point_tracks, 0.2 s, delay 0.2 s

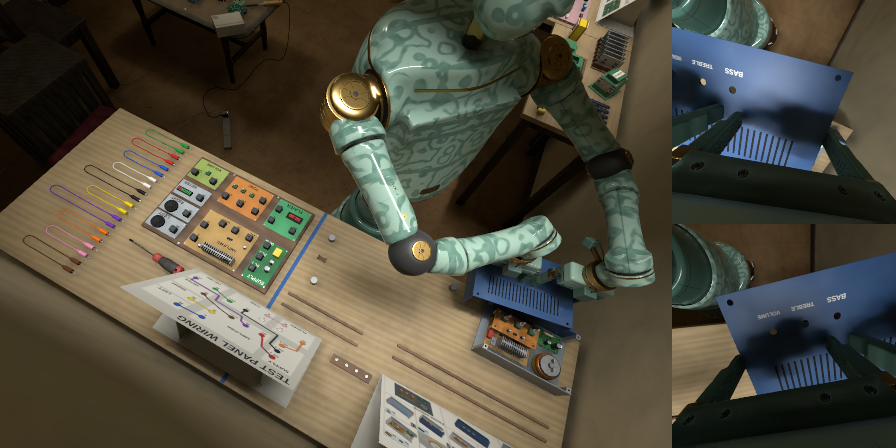R 431 126 945, 1 48 88, 95 27 -16, 110. L 573 174 931, -19 40 89, 93 36 4, 110. Base. Camera 1034, 10 -44 -89
0: (517.0, 252.2, 0.839)
1: (472.5, 263.4, 0.955)
2: (522.5, 277.8, 0.934)
10: (592.6, 277.2, 0.823)
11: (576.5, 298.2, 0.933)
12: (531.4, 280.5, 0.928)
base: (0.000, 0.000, 0.000)

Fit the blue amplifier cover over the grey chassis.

0: (518.9, 252.1, 0.837)
1: (474.6, 263.7, 0.954)
2: (525.0, 277.7, 0.932)
10: (590.4, 276.8, 0.822)
11: (572.8, 297.9, 0.933)
12: (528.7, 279.6, 0.925)
base: (0.011, 0.007, -0.014)
